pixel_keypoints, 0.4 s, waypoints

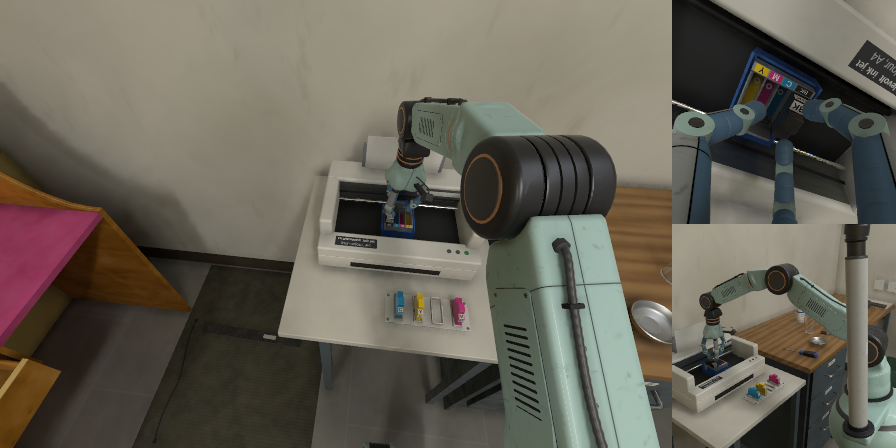R 163 -47 802, -1 64 77, -99 -12 9, 40, tips 0 -27 146, 24 14 148, -25 15 148. Base. Camera 751, 0 -63 -78

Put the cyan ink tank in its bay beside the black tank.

R578491360578548370557535385t500500500i500500500m502499499 B500500500
